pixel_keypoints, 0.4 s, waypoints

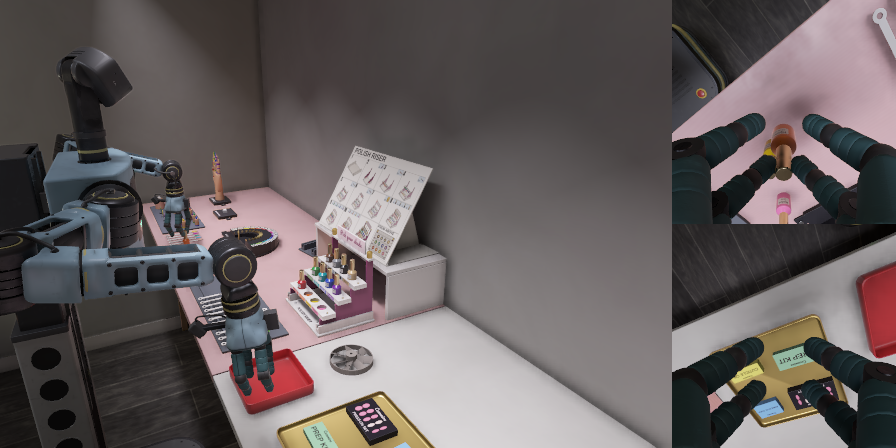R -133 264 810, 14 93 34, -9 -33 94, 28, tips 19 -22 131, 19 22 131, -19 22 131, -19 -22 131. L -560 25 1689, 1 94 34, 19 -33 92, 26, tips 18 21 131, 19 -21 131, -19 -13 132, -19 13 132. Base. Camera 1458, -1 -94 -33

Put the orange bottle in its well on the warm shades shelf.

R408637500421740500423714500t500500500i500500500m500500501r500501500 L364443440369492438365496443t500500500i500500500m500507498r500493498 B500500500
